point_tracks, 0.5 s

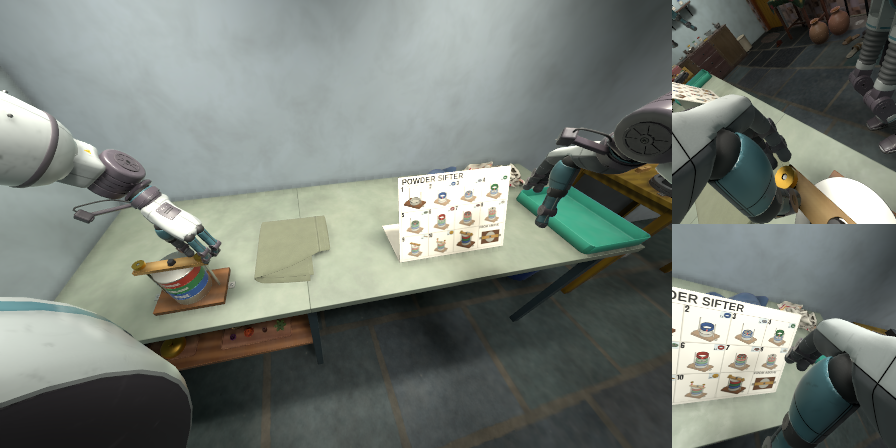R 474 -55 527, 0 71 70, 42 -64 65, 119, tips 21 -14 152, 30 130 154, 6 130 155. L -380 82 616, 1 71 70, -97 -16 18, 37, tips 21 -29 153, 30 -87 154, 6 -87 154. Base. Head 25 45. Camera 671, 0 -71 -70
0: (574.9, 152.1, 0.443)
1: (542.0, 218.1, 0.482)
2: (532.0, 184.2, 0.572)
3: (0.021, -0.014, 0.152)
4: (0.030, 0.130, 0.154)
5: (0.006, 0.130, 0.155)
10: (174.3, 221.7, 0.531)
11: (188.0, 250.9, 0.621)
12: (205.8, 254.9, 0.611)
13: (0.021, -0.029, 0.153)
14: (0.030, -0.087, 0.154)
15: (0.006, -0.087, 0.154)
base: (0.000, 0.000, 0.000)
head: (0.429, 0.778)

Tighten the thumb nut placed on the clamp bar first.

0: (574.6, 152.0, 0.443)
1: (541.8, 218.0, 0.483)
2: (531.9, 184.1, 0.573)
10: (173.9, 221.5, 0.533)
11: (189.8, 251.0, 0.622)
12: (203.2, 254.4, 0.613)
13: (0.021, -0.037, 0.153)
14: (0.030, -0.080, 0.154)
15: (0.006, -0.079, 0.154)
